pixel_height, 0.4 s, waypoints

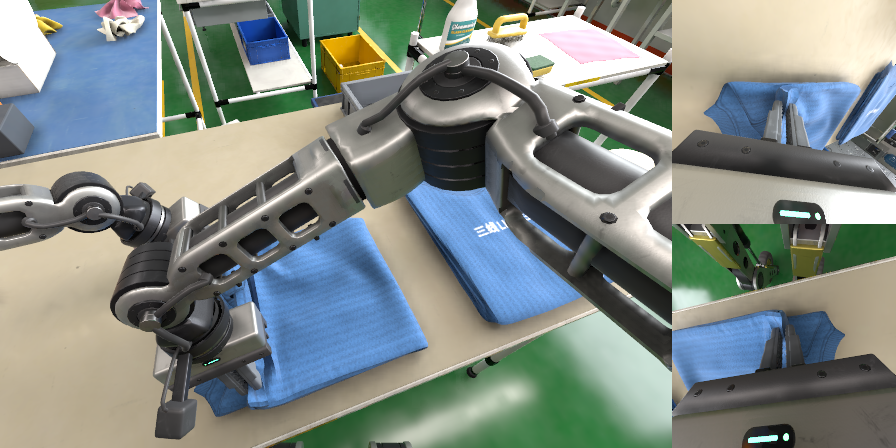R -116 453 81, 20 96 -20, -93 12 -35, 7. L -191 453 280, 51 85 17, 80 -53 27, 8. Base. Head 0 53. Camera 517, 0 80 60, 100 0 0

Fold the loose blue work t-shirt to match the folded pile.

R246385045500501500499 L222260044501500497499 B500500500
